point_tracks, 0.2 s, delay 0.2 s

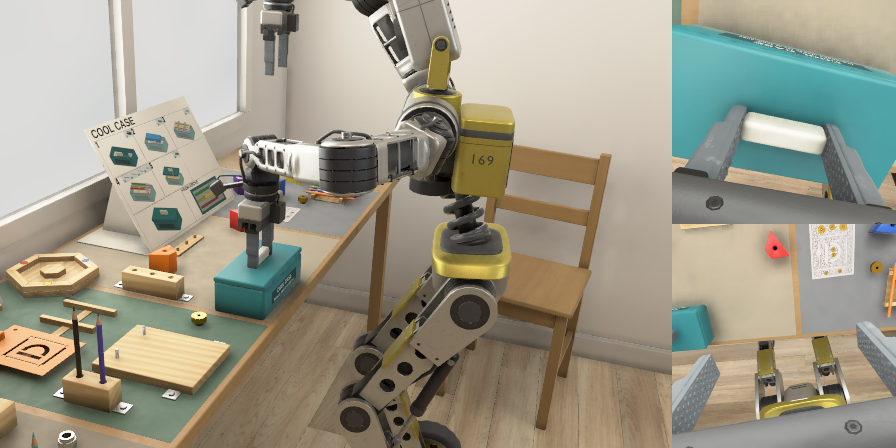R -133 -353 1592, -6 93 36, 17 -35 92, 110. L -148 61 1395, -6 93 36, 30 -33 90, 59. Base. Camera 654, 6 -93 -36
0: (276.7, 8.6, 1.549)
1: (267.9, 68.9, 1.532)
2: (282.1, 60.5, 1.652)
10: (260.2, 196.1, 1.352)
11: (266.8, 246.9, 1.431)
12: (250.9, 261.8, 1.360)
base: (0.000, 0.000, 0.000)

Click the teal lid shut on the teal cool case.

0: (276.5, 8.8, 1.549)
1: (267.7, 69.1, 1.533)
2: (281.9, 60.7, 1.653)
10: (259.8, 203.5, 1.359)
11: (265.5, 254.6, 1.433)
12: (251.8, 267.9, 1.371)
